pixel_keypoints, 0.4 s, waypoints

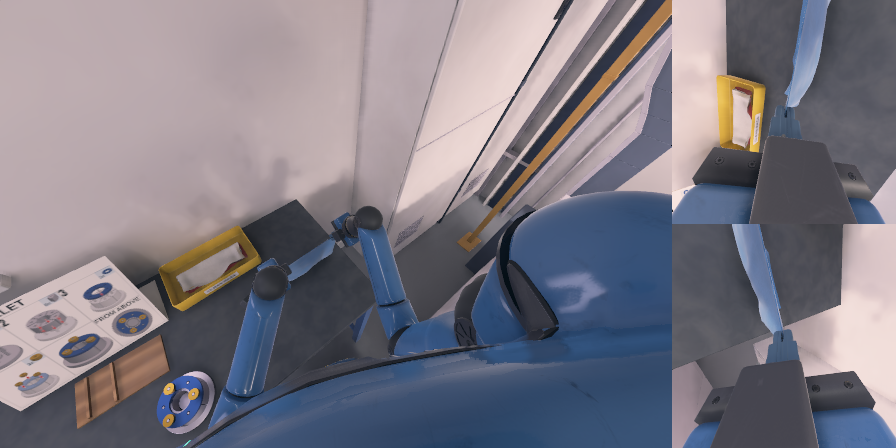R -4 41 840, -40 23 89, -52 -85 -1, 2. L -185 154 759, -18 9 98, 52 85 1, 2. Base. Camera 906, 0 -58 -81

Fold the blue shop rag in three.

R516516511503531509501526510 L443590512447587509445582511 B500500500
